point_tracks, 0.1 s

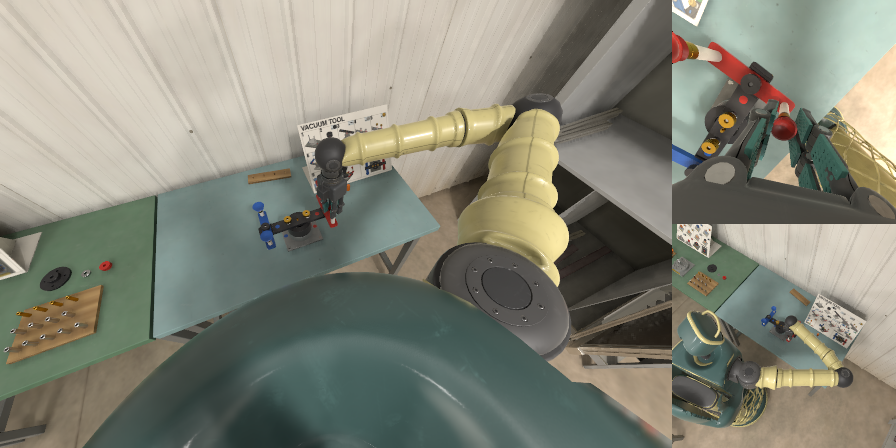R -12 -54 779, 0 55 84, 69 61 -40, 26. Base. Head -33 57. Camera 808, 0 -55 -84
0: (330.9, 183.4, 0.679)
1: (327.0, 203.7, 0.788)
2: (336.0, 211.4, 0.770)
base: (0.000, 0.000, 0.000)
head: (-0.573, 0.988)

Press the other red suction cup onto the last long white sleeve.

0: (331.1, 184.6, 0.683)
1: (329.6, 206.6, 0.788)
2: (333.6, 210.0, 0.780)
head: (-0.572, 0.988)
